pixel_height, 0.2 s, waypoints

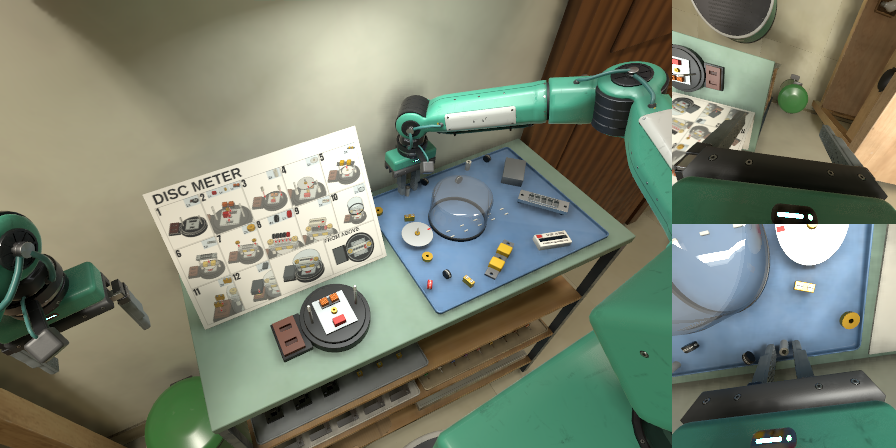R 130 732 725, 0 100 0, -91 0 -41, 25. L -353 491 228, 1 100 0, -88 1 -48, 110. Base. Camera 763, -5 76 64, 100 7 0

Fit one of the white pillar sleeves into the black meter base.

R406187028500500500500 L096340271 B500500500
